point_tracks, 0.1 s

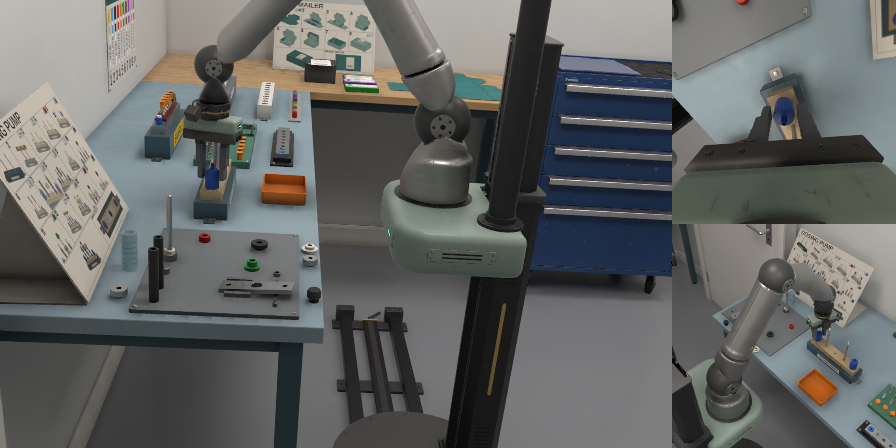R -256 -106 1597, -7 93 37, -97 -15 19, 36. Base. Camera 598, 7 -93 -37
0: (212.2, 115.3, 1.553)
1: (224.0, 173.9, 1.592)
2: (198.6, 170.0, 1.603)
base: (0.000, 0.000, 0.000)

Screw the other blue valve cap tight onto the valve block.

0: (212.1, 115.3, 1.553)
1: (226.5, 171.8, 1.605)
2: (195.9, 172.1, 1.589)
